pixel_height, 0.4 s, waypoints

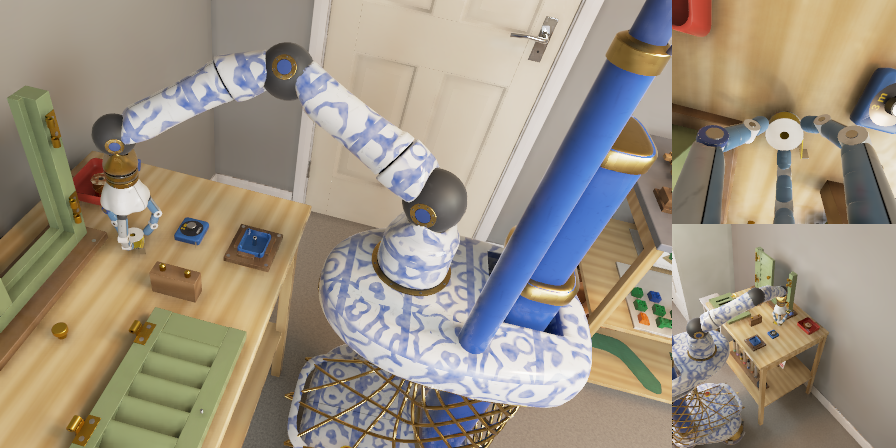R -320 798 762, -2 100 2, 90 2 -44, 42, tips 0 -29 147, 25 15 147, -24 14 147. Base. Camera 823, 10 68 73, 99 -14 0

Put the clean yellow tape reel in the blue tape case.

R131232028500500500483t500506497i493495497m508496496 B500500500
